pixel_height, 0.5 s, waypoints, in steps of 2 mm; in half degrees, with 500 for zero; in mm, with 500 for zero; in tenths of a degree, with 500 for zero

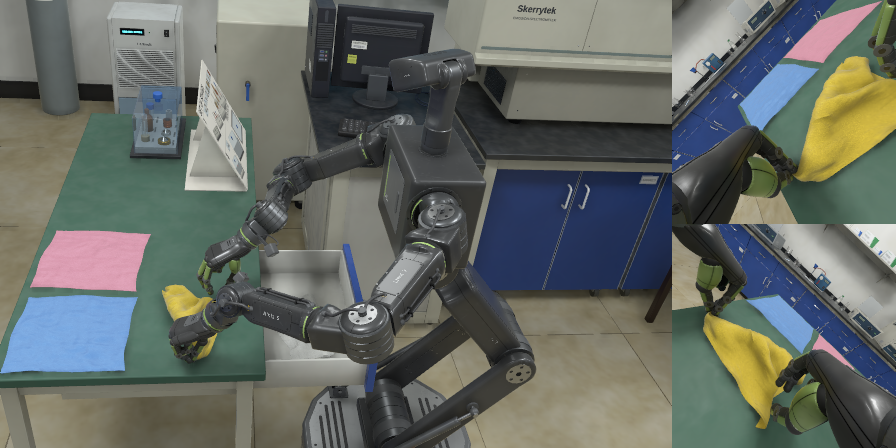R -188 1069 1316, -11 99 -4, -94 -12 -31, 22, tips 15 28 124, 23 66 125, 6 65 125, -10 40 66, -21 39 59. L -218 1093 1104, -1 100 0, 99 1 -16, 0, tips 14 -42 124, 26 -46 124, 7 -47 126, -10 -43 56, -22 -42 51. Base. Camera 1918, 5 55 84, 100 -9 0

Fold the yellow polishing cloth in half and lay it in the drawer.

R215298415499503502501t500500500i500501500m500501500r500500500l500500500 L190354413t505472486i493513494m497514491r500500500l500500500 B500500500
